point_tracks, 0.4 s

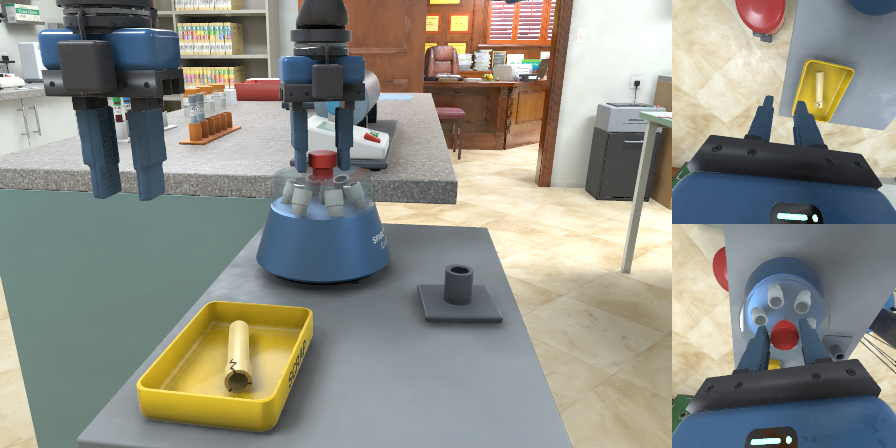R -17 -79 655, 0 95 32, 98 -7 21, 43. L -177 -36 453, 0 95 31, 99 5 -15, 31. Base. Camera 271, 0 -95 -31
0: (320.0, 57.6, 0.617)
1: (296.1, 160.5, 0.648)
2: (345.8, 158.1, 0.661)
10: (109.1, 32.5, 0.416)
11: (155.4, 182.6, 0.449)
12: (100.7, 180.4, 0.457)
base: (0.000, 0.000, 0.000)

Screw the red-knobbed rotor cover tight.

0: (319.9, 57.4, 0.617)
1: (314.1, 160.0, 0.650)
2: (328.3, 158.3, 0.659)
10: (109.1, 32.3, 0.416)
11: (155.4, 182.4, 0.449)
12: (100.6, 180.2, 0.457)
